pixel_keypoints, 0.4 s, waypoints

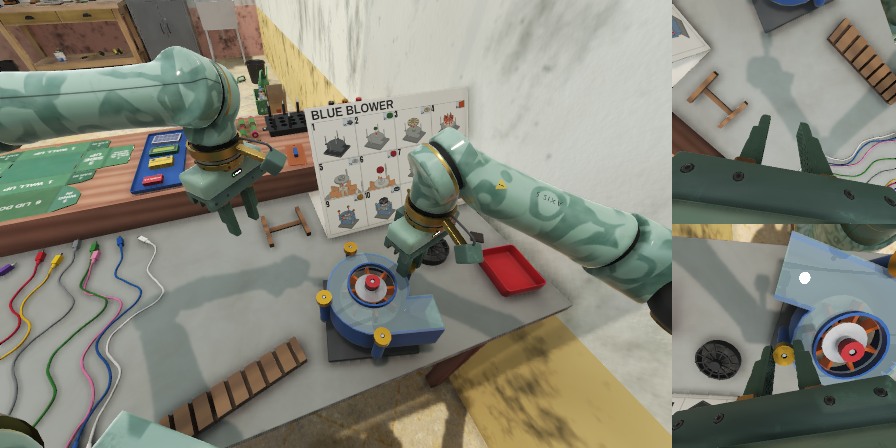R 133 75 474, 0 70 72, -81 42 -41, 23. L -160 -7 452, 0 69 72, -50 62 -60, 34. Base. Head 15 46. Camera 526, 0 -70 -72

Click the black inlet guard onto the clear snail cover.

R588488499581546509561572489 L385403502 B500500500
